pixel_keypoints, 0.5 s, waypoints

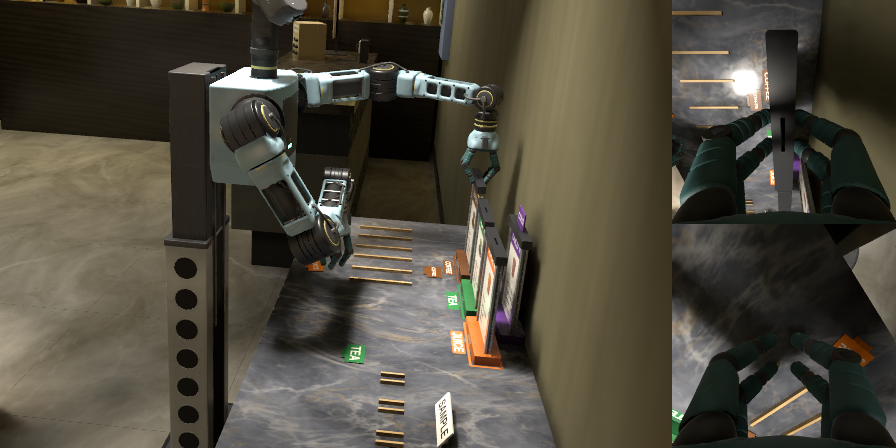R -9 97 1850, -5 94 34, -65 -29 70, 14, tips 18 -15 131, 19 15 131, -19 15 131, -19 -15 132. L 393 -127 1925, -5 94 34, 99 9 -9, 17, tips 18 15 130, 19 -18 131, -19 -17 131, -19 16 131. Base. Camera 782, 5 -94 -34

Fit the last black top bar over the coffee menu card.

R498490500501557499491549502t500501500i500501500m500500500r500500500 L646370500645434500637433500t500477489i500537478m500537476r500465479 B500500500
